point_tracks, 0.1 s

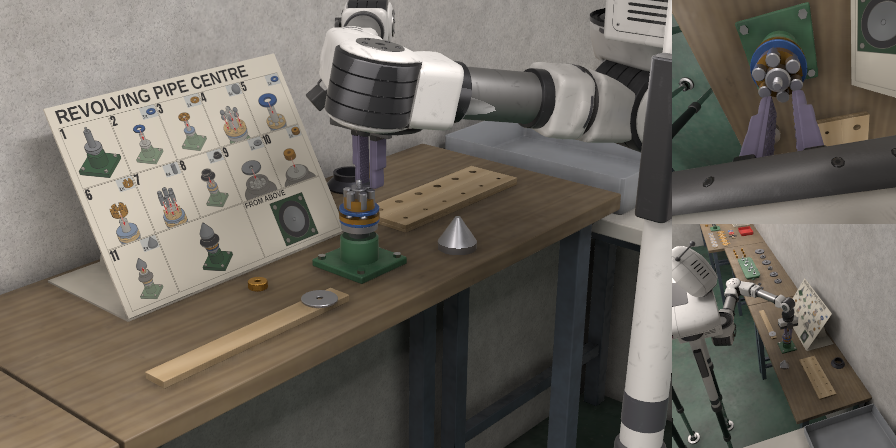R 48 -68 1615, 2 93 37, -72 -24 65, 18. Base. Camera 1524, -2 -93 -37
0: (367.8, 95.3, 1.570)
1: (378.3, 178.9, 1.603)
2: (358.9, 173.3, 1.627)
base: (0.000, 0.000, 0.000)

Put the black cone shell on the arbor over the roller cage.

0: (367.8, 93.9, 1.570)
1: (380.4, 178.2, 1.599)
2: (356.8, 171.4, 1.629)
